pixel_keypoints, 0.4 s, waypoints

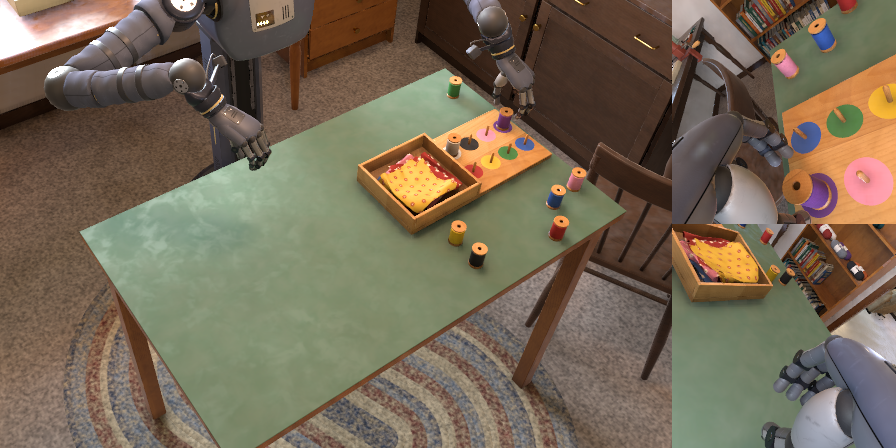R -186 -148 1629, 4 68 73, 94 22 -26, 29, tips 15 25 124, 21 69 125, 4 69 125, -13 70 121, -27 72 110. L 439 -298 1916, -4 66 75, -75 -51 41, 52, tips 15 -13 124, 24 -80 126, 6 -80 125, -10 -40 66, -22 -39 59. Base. Camera 1310, 4 -66 -75

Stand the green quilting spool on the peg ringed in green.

R407332500404395500423400501t500500500i500501499l500500500 L680255495657304495681323495t500500500i500500500m500500500r500500500l500500499 B500500500
